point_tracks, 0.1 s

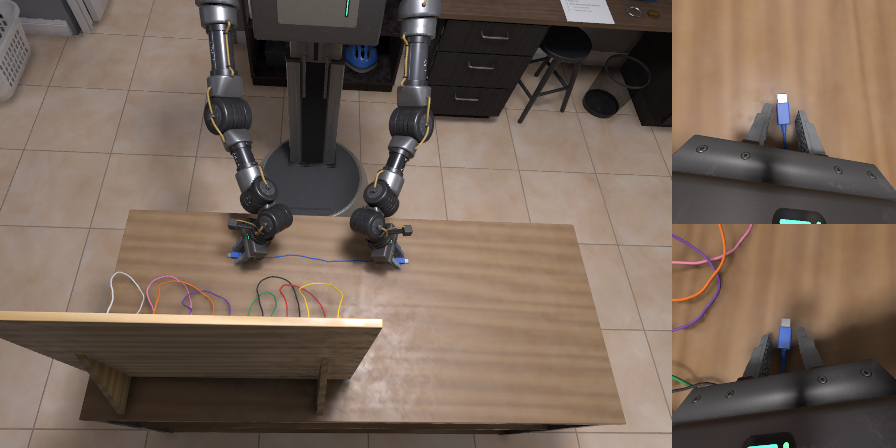R -289 89 1334, -61 48 63, -25 -87 43, 35. L 188 107 1361, 50 53 69, -26 85 -46, 34. Base. Camera 1261, 7 -46 -89
0: (257.5, 234.2, 1.259)
1: (238.6, 261.6, 1.323)
2: (235.6, 245.0, 1.346)
10: (380.4, 238.5, 1.278)
11: (395.6, 266.5, 1.349)
12: (399.2, 250.7, 1.374)
base: (0.000, 0.000, 0.000)

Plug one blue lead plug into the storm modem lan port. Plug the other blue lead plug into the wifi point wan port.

0: (257.7, 234.4, 1.260)
1: (238.8, 261.8, 1.324)
2: (235.8, 245.2, 1.347)
10: (380.1, 239.0, 1.280)
11: (395.2, 267.0, 1.350)
12: (398.8, 251.2, 1.375)
